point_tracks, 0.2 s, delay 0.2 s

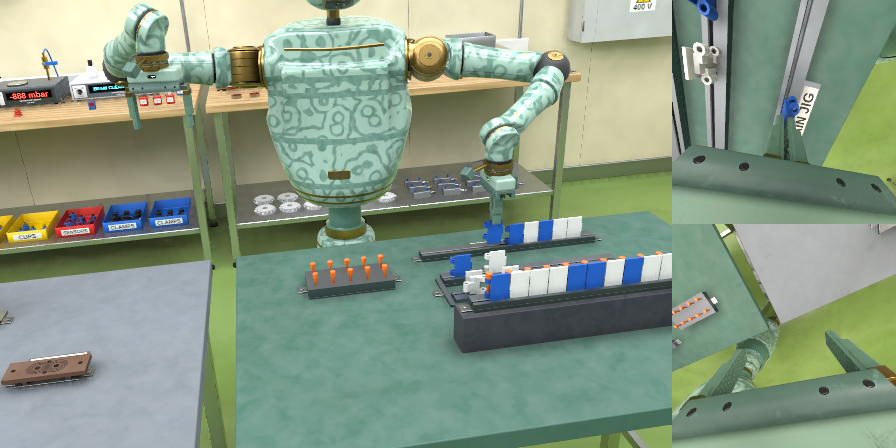R -385 -227 1422, 6 91 41, -100 3 8, 110. L 393 -13 1568, 6 91 40, -14 -39 91, 3. Camera 1590, -6 -91 -41
0: (153.2, 67.3, 1.373)
1: (191.0, 120.4, 1.417)
2: (134.2, 122.7, 1.427)
10: (496.7, 171.5, 1.519)
11: (492.9, 215.8, 1.578)
12: (496.3, 219.3, 1.557)

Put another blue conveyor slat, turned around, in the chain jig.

0: (153.3, 67.2, 1.373)
1: (191.1, 120.3, 1.417)
2: (134.3, 122.6, 1.427)
10: (496.3, 178.1, 1.524)
11: (493.5, 221.9, 1.583)
12: (496.4, 225.2, 1.565)
